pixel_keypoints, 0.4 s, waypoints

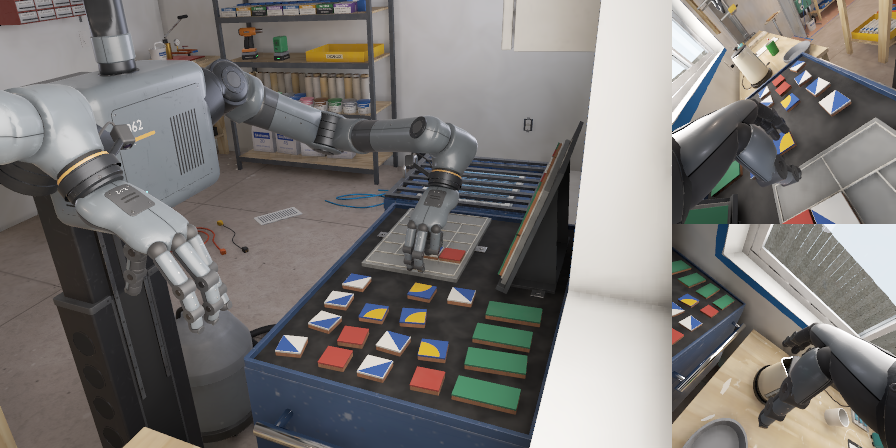R -180 78 637, 7 90 42, 89 13 -43, 96, tips 17 -13 122, 29 106 123, 6 107 125, -18 107 121. L 167 62 1122, 2 91 41, 47 -37 80, 54, tips 17 -11 124, 27 -82 125, 6 -82 125, -13 -41 67. Base. Camera 597, -7 -90 -42

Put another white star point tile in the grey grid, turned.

R315454500t500500500 L564518372574595382555629372t500500500i500500500m500500500r500500500 B500500500
